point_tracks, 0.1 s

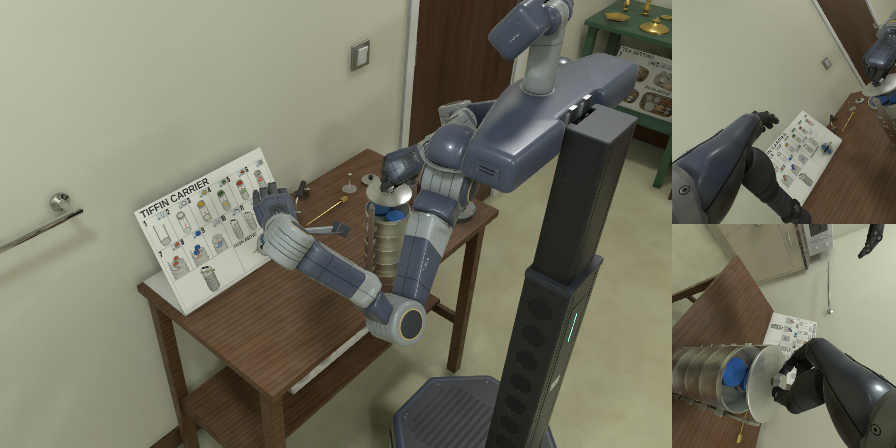R 135 -95 1663, -29 34 89, -86 32 -40, 8, tips 15 31 124, 16 63 125, 7 45 63, -10 43 56, -22 42 51. L -110 7 1347, -11 38 92, 19 91 -36, 96, tips 15 28 114, 21 -121 115, 4 -122 116, -13 -122 112, -28 -118 91. Base. Camera 1255, 0 -79 -62
0: (407.4, 165.5, 1.556)
1: (393.3, 183.8, 1.669)
2: (384.1, 187.1, 1.658)
3: (0.015, 0.031, 0.124)
4: (0.016, 0.063, 0.125)
5: (0.007, 0.045, 0.063)
6: (-0.010, 0.043, 0.056)
7: (-0.022, 0.042, 0.051)
10: (283.5, 202.1, 1.237)
11: (285.9, 252.7, 1.326)
12: (276.8, 200.6, 1.368)
13: (0.015, 0.028, 0.114)
14: (0.021, -0.121, 0.115)
15: (0.004, -0.122, 0.116)
16: (-0.013, -0.122, 0.112)
17: (-0.028, -0.118, 0.091)
base: (0.000, 0.000, 0.000)

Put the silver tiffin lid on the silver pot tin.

0: (406.7, 170.5, 1.565)
1: (391.5, 189.0, 1.676)
2: (385.0, 191.3, 1.668)
3: (0.017, 0.050, 0.117)
4: (0.019, 0.044, 0.118)
6: (-0.010, 0.044, 0.055)
